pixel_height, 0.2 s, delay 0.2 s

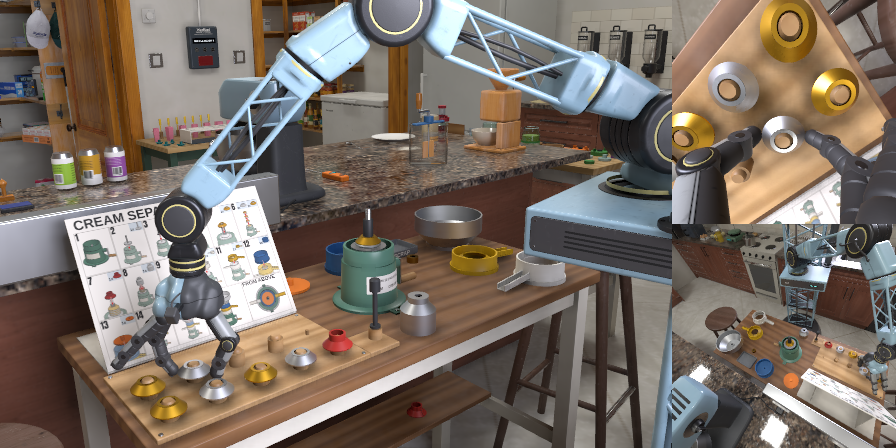R -265 547 1008, -3 100 0, -99 -3 13, 57, tips 0 -42 176, 30 124 157, 0 39 178, -30 124 157. Base. Camera 573, -1 28 96, 100 3 0

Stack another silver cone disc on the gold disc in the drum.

R192359036500500500483t500502500i500493506m500494499r500495504 B500500500
